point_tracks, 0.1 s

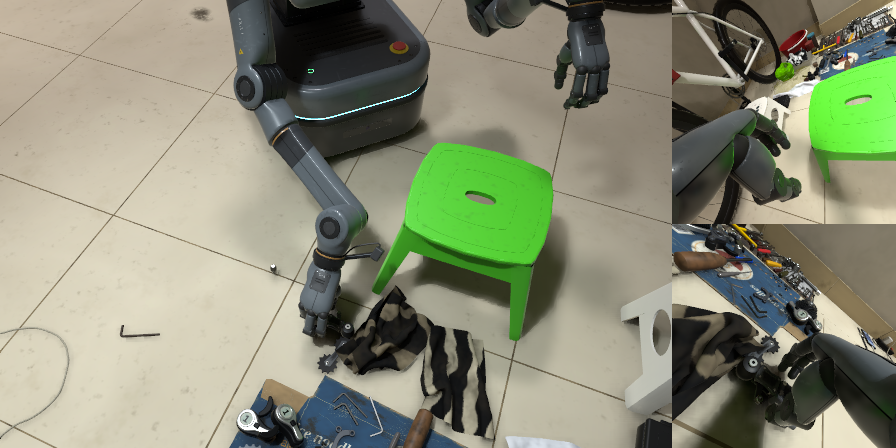R -24 199 1118, 0 60 80, -42 73 -54, 48, tips 17 14 124, 26 79 125, 6 79 124, -13 40 67. L 458 -262 1048, 0 59 81, -21 -79 58, 42, tips 16 -17 124, 26 -76 124, 6 -76 124, -15 -77 121. Camera 1052, 0 -59 -81
0: (322.5, 288.6, 1.022)
1: (330.6, 303.6, 1.136)
2: (316.9, 330.1, 1.100)
3: (0.017, 0.014, 0.124)
4: (0.026, 0.079, 0.125)
5: (0.006, 0.079, 0.124)
6: (-0.013, 0.040, 0.067)
10: (588.7, 38.4, 0.951)
11: (558.3, 81.4, 1.066)
12: (572.7, 101.5, 1.030)
13: (0.016, -0.017, 0.124)
14: (0.026, -0.076, 0.124)
15: (0.006, -0.076, 0.124)
16: (-0.015, -0.077, 0.121)

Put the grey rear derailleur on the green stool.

0: (322.7, 291.9, 1.032)
1: (330.7, 306.6, 1.147)
2: (317.2, 332.8, 1.110)
4: (0.026, 0.078, 0.125)
5: (0.006, 0.078, 0.125)
6: (-0.013, 0.040, 0.066)
10: (588.7, 38.5, 0.951)
11: (558.2, 81.4, 1.066)
12: (572.7, 101.6, 1.030)
13: (0.017, -0.017, 0.123)
16: (-0.016, -0.077, 0.121)
